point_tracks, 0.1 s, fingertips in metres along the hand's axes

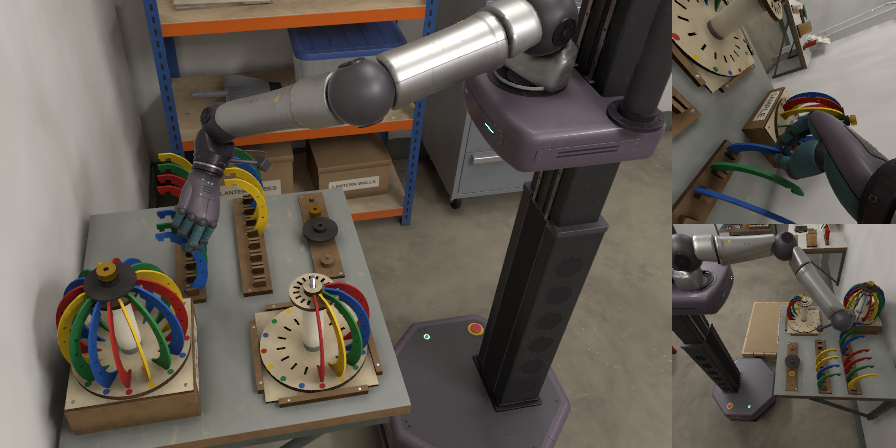R -277 37 1204, -49 74 45, 23 61 -76, 0, tips 15 38 124, 24 52 125, 6 53 125, -10 38 59, -21 39 54. Base. Camera 991, 1 -74 -67
0: (214.4, 194.3, 1.150)
1: (188.3, 239.5, 1.211)
2: (188.9, 246.1, 1.196)
3 thumb: (0.015, 0.038, 0.124)
4 index: (0.024, 0.052, 0.125)
5 middle: (0.006, 0.053, 0.125)
6 ring: (-0.010, 0.038, 0.059)
7 little: (-0.021, 0.039, 0.054)
base: (0.000, 0.000, 0.000)

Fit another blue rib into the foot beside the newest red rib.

0: (212.7, 182.5, 1.132)
1: (186.3, 229.0, 1.193)
2: (186.9, 235.6, 1.178)
3 thumb: (0.016, 0.048, 0.120)
4 index: (0.022, 0.047, 0.123)
5 middle: (0.006, 0.048, 0.122)
7 little: (-0.020, 0.039, 0.055)
